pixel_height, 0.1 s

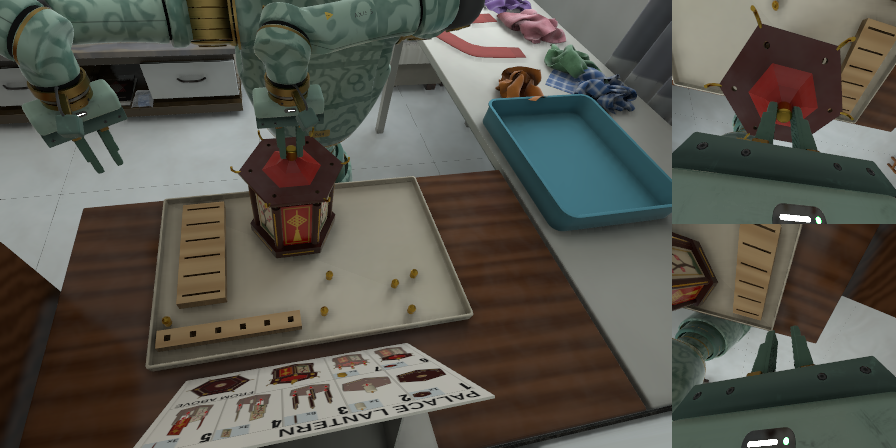R -350 454 444, 1 100 0, -76 0 -65, 20. L -50 472 515, 1 100 1, -98 1 -19, 20. Base. Camera 721, 6 80 59, 100 -7 0

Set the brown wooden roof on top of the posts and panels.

R106160267 L290151243500500500480 B500500500
